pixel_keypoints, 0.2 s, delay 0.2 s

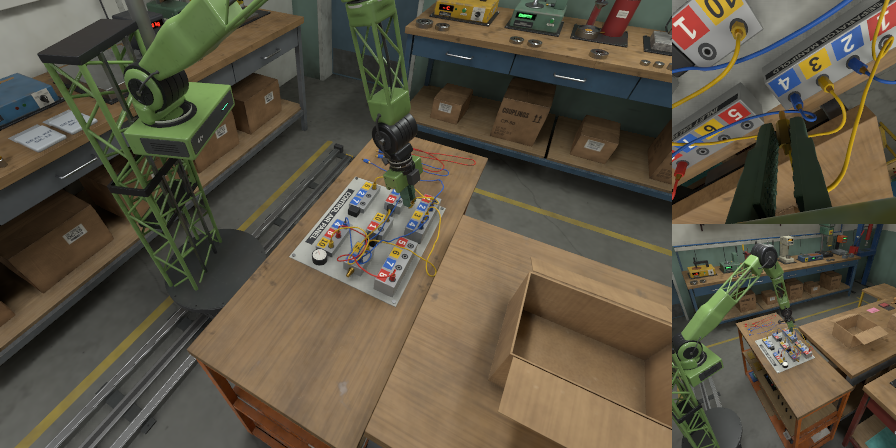R 221 -59 1062, 29 74 61, 70 -60 38, 13. Base. Camera 883, 0 -68 -73

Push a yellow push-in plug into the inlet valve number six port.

R555463478568519457572513455 B500500500
